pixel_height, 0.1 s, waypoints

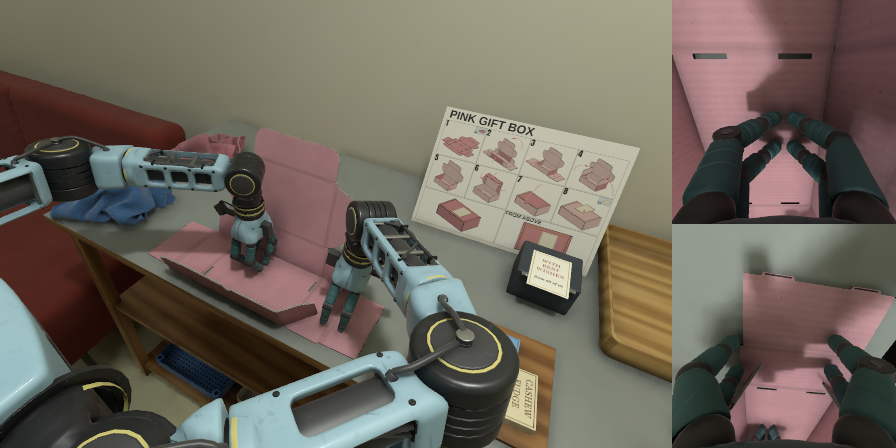R 43 593 487, -14 99 6, -34 0 -94, 91, tips 19 -54 131, 19 54 131, -19 54 131, -19 -55 131. L -148 595 597, 0 100 0, 48 0 87, 4, tips 18 10 131, 19 -10 131, -19 -10 131, -19 11 131. Base. Camera 614, 3 63 78, 100 -5 0

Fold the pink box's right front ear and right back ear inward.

R330304020500499500500t500500500i500500500m500500500r500501500 L255262011499500500509t500501501i500493502m500496501r500499500 B500500500
